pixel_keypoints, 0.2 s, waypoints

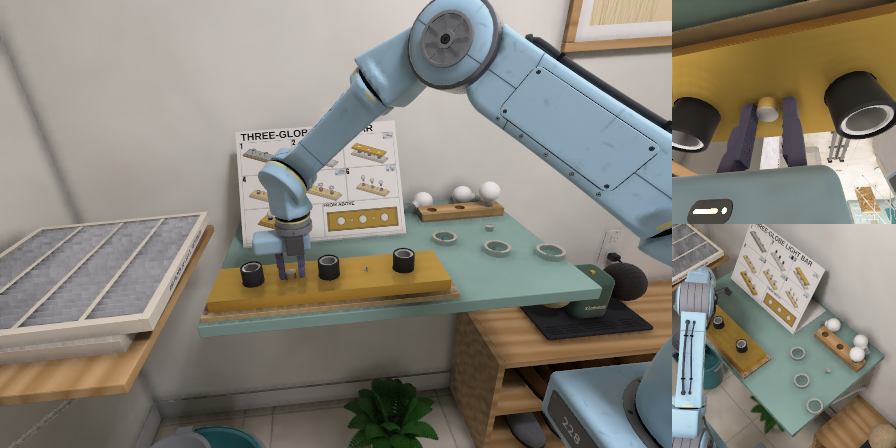R -74 92 693, 5 90 43, 99 -10 8, 26. Camera 432, -6 -90 -43

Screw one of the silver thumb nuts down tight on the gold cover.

R454486500449571497472565503
